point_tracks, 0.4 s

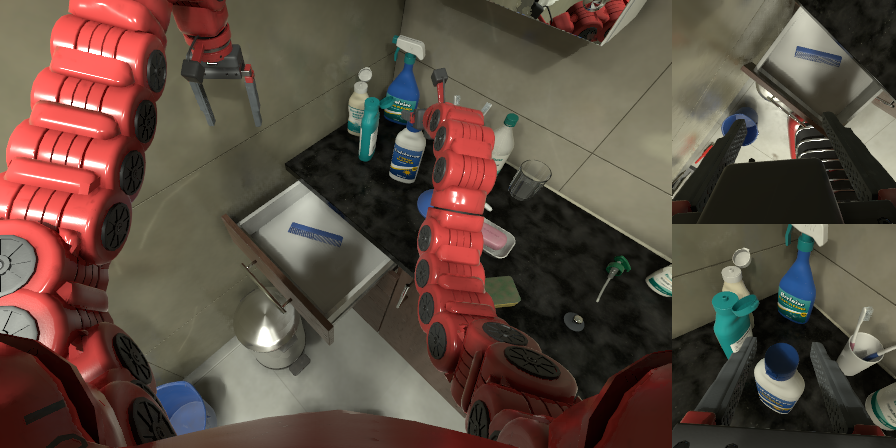R 199 -266 824, -6 -38 92, 100 -6 4, 57. L -197 -203 662, 0 54 84, 100 2 -1, 80. Camera 928, 0 -54 -84
0: (433.9, 117.5, 0.714)
1: (402.0, 113.4, 0.823)
2: (433.3, 112.0, 0.826)
10: (215.0, 59.3, 0.561)
11: (259.0, 118.3, 0.661)
12: (207.5, 117.6, 0.662)

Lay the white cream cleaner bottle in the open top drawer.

0: (428.7, 129.1, 0.751)
1: (397.0, 124.1, 0.860)
2: (430.7, 122.6, 0.864)
10: (215.0, 59.3, 0.561)
11: (259.0, 118.3, 0.661)
12: (207.5, 117.7, 0.662)
